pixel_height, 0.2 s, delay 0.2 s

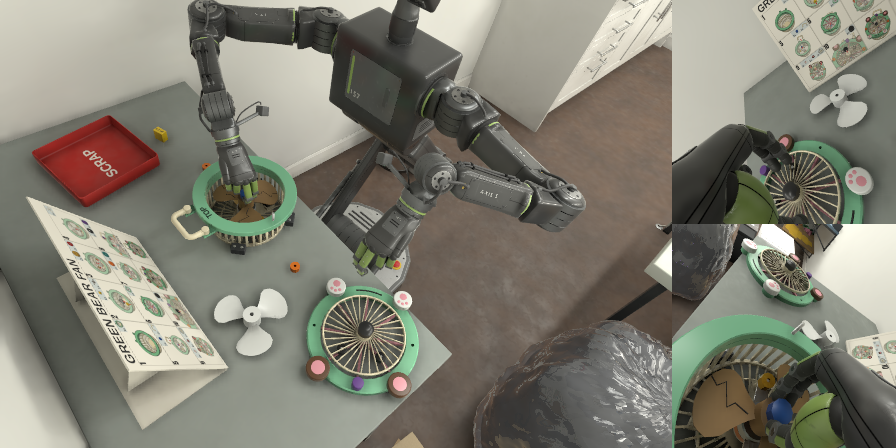R -128 866 743, 0 100 2, 48 1 -88, 18, tips 16 30 124, 23 63 125, 6 64 125, -10 42 57, -22 42 51. L 169 764 502, 0 100 0, 69 0 73, 54, tips 15 -12 124, 24 -81 125, 6 -81 125, -10 -40 66, -21 -39 60. Base. Camera 962, 9 79 60, 99 -12 0

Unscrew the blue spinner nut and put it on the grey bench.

R245191096500440499485t500524491i498488496m500490496r499501499l500500501 L372257198t500500500i500499500m500500500r500500500l500500500 B500500500
